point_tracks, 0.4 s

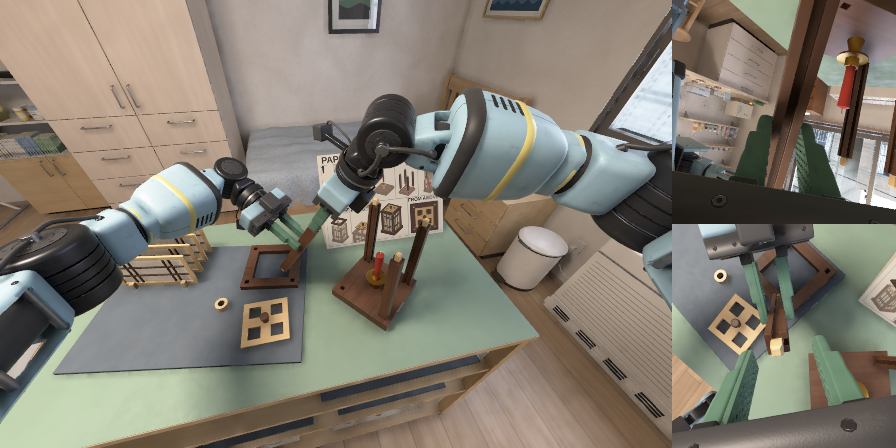R -25 -15 471, -43 49 76, 48 -58 65, 48. L -82 35 547, 75 66 -2, 50 -55 66, 21. Base. Camera 607, 0 -75 -66
0: (352.4, 175.1, 0.380)
1: (312.6, 225.7, 0.449)
2: (330.8, 205.8, 0.493)
10: (257.5, 203.4, 0.550)
11: (303.3, 233.4, 0.560)
12: (292.2, 244.5, 0.533)
base: (0.000, 0.000, 0.000)

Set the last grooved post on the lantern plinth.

0: (340.8, 189.9, 0.401)
1: (303.8, 236.4, 0.469)
2: (322.9, 217.3, 0.514)
10: (257.5, 203.3, 0.549)
11: (300.5, 236.1, 0.553)
12: (295.0, 241.5, 0.540)
